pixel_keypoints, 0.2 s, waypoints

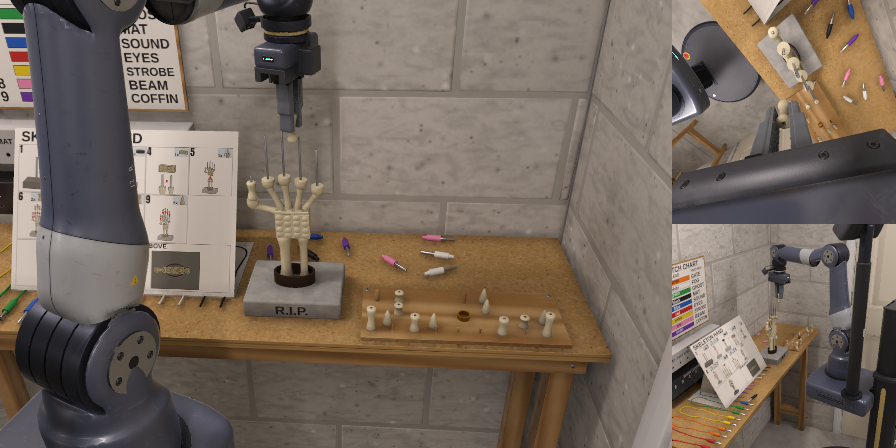R -67 -153 913, 1 87 50, 40 -46 79, 14. Base. Camera 674, -1 -87 -50

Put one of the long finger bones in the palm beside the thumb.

R424202514426326520433320507 B500500500
